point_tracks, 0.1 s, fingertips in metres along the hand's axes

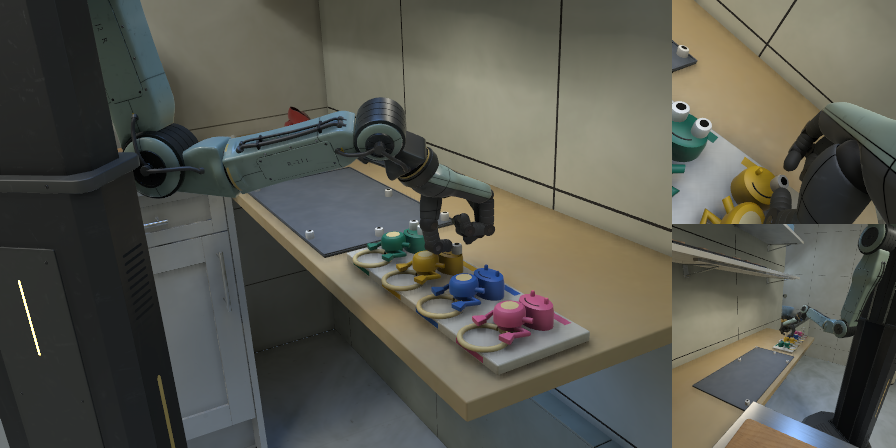R 200 40 1067, 16 93 34, 89 -28 35, 12, tips 22 34 129, 23 78 131, 8 52 87, -13 48 78. Base. Camera 493, -8 -93 -36
0: (451.5, 177.3, 1.026)
1: (450.4, 250.7, 1.062)
2: (466.6, 245.0, 1.073)
3 thumb: (0.022, 0.034, 0.129)
4 index: (0.023, 0.078, 0.131)
5 middle: (0.008, 0.052, 0.087)
6 ring: (-0.013, 0.048, 0.078)
base: (0.000, 0.000, 0.000)

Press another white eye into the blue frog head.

0: (447.8, 164.5, 1.037)
1: (447.0, 237.6, 1.073)
2: (462.8, 232.0, 1.084)
5 middle: (0.008, 0.053, 0.089)
6 ring: (-0.013, 0.049, 0.080)
